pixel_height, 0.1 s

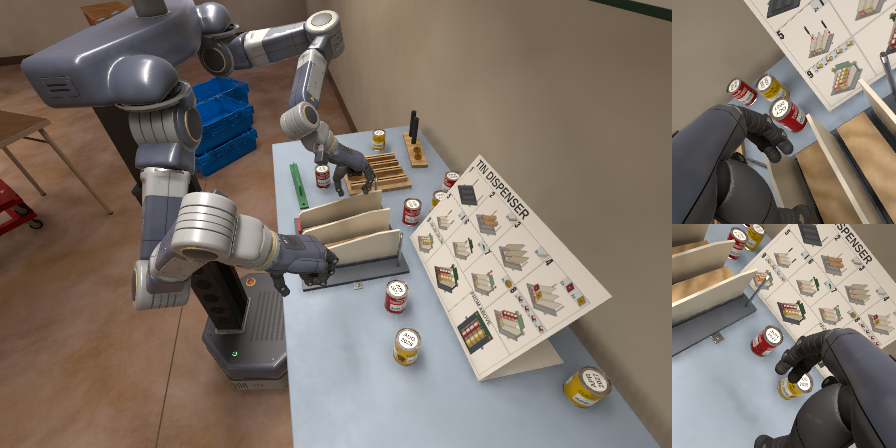R -82 475 351, -1 100 0, 86 1 51, 59, tips 15 10 124, 24 83 125, 7 83 125, -10 40 66, -21 39 59. L 17 543 691, 0 100 1, -98 1 -20, 49, tips 15 -15 124, 23 -79 125, 6 -79 125, -10 -40 66, -22 -39 60. Base. Camera 720, -4 69 72, 100 5 0

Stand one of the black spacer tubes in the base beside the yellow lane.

R303279245500500500501t500500500i500501500m500501500r500500500l501499499 L360177179500498500499t500500500i500500500m500500500r500500499l500500500 B500500500
